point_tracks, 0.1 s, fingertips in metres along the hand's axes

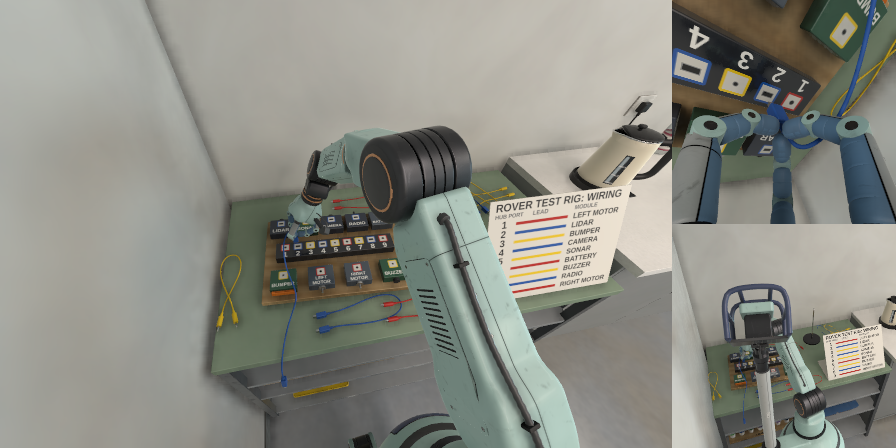R -126 31 791, -39 66 64, -91 -18 -37, 5, tips 0 -14 136, 8 3 133, -9 3 133. Base. Camera 1554, 0 -68 -73
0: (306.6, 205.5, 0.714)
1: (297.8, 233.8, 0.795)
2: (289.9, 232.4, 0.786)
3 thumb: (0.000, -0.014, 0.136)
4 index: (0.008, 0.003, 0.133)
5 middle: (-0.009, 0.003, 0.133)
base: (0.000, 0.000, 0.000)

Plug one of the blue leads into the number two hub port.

0: (306.6, 205.4, 0.714)
1: (297.1, 233.6, 0.794)
2: (290.7, 232.5, 0.787)
3 thumb: (0.000, -0.011, 0.135)
4 index: (0.001, 0.000, 0.128)
5 middle: (-0.002, 0.000, 0.128)
